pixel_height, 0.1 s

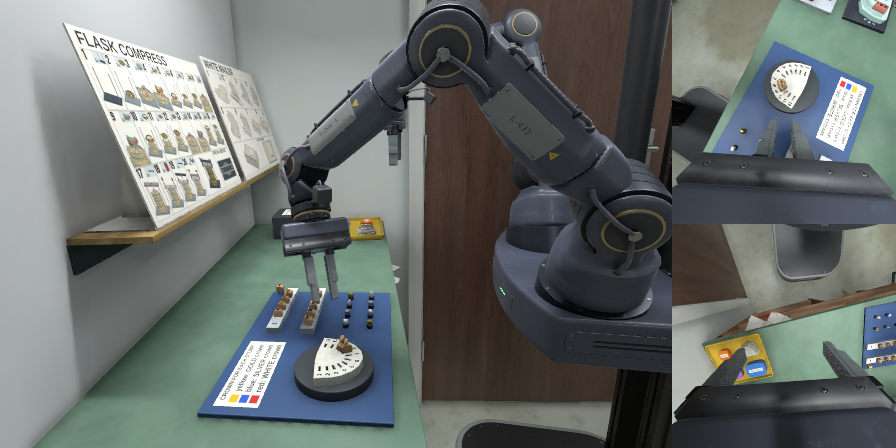R 150 109 1000, 0 100 0, -23 0 -97, 110. L -33 278 571, 13 87 -48, -97 1 -24, 20. Camera 368, -1 27 96, 100 5 0

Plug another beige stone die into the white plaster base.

R394157258 L314285079500521501500
